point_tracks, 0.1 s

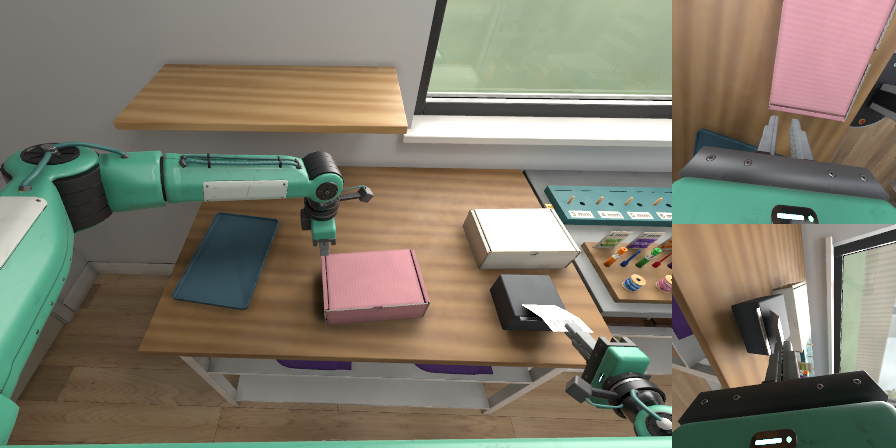R 451 204 606, 3 -40 92, 1 -92 -40, 0. L -28 51 735, 0 66 76, 8 75 -65, 18. Base. Head -1 49. Camera 735, 0 -66 -75
0: (622.3, 384.9, 0.496)
1: (570.7, 334.4, 0.610)
2: (573.9, 326.2, 0.602)
10: (321.3, 209.3, 0.644)
11: (323.5, 251.7, 0.723)
12: (322.6, 238.6, 0.747)
base: (0.000, 0.000, 0.000)
head: (-0.012, 0.849)

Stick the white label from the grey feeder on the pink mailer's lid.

0: (632.8, 389.8, 0.479)
1: (577.4, 336.9, 0.593)
2: (580.9, 328.3, 0.585)
10: (321.6, 209.2, 0.645)
11: (323.7, 251.6, 0.724)
12: (322.8, 238.5, 0.748)
